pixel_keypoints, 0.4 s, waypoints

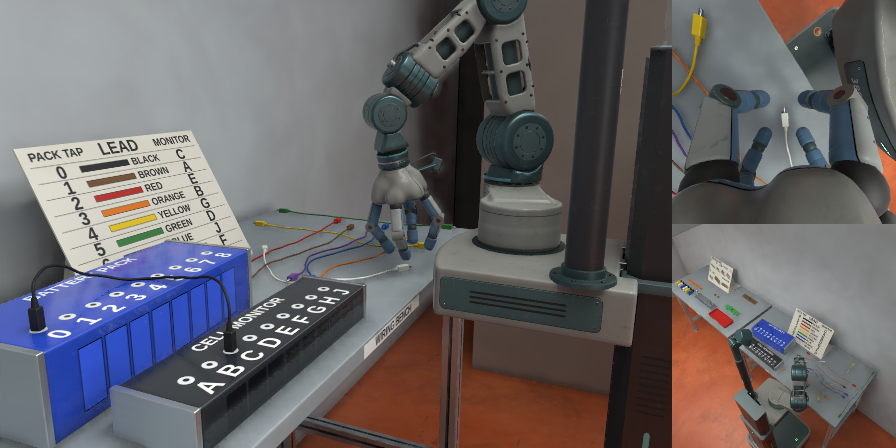R 143 39 1177, 21 93 31, -28 36 -89, 58, tips 0 -38 158, 38 0 158, 0 39 157, -39 0 157. Base. Camera 360, -1 -97 -23

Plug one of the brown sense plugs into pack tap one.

R557439500573512501564538497t500500500i500500500m500500500r500500500 B500500500
